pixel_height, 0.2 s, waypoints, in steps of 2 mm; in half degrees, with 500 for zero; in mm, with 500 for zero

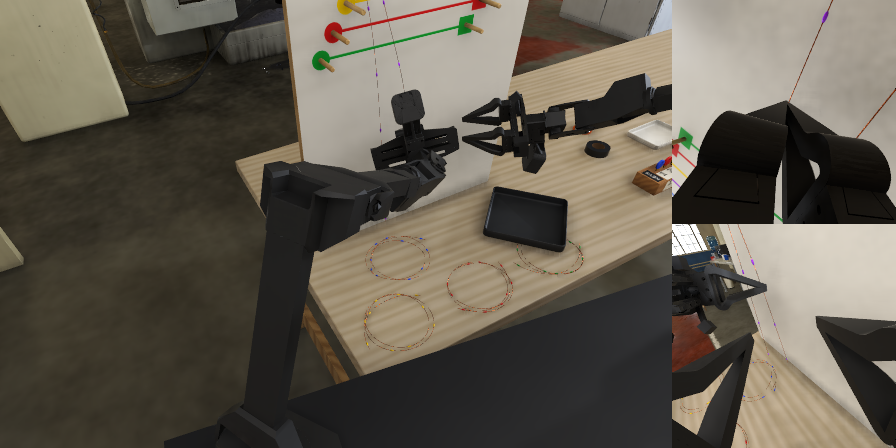R 238 463 770, -96 21 21, 19 -11 98, 60. L 115 453 761, -3 16 99, -97 22 -7, 0. Camera 1476, -3 67 74, 100 5 0

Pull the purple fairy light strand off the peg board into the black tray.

R468129507500500500500 L410127514501501497500
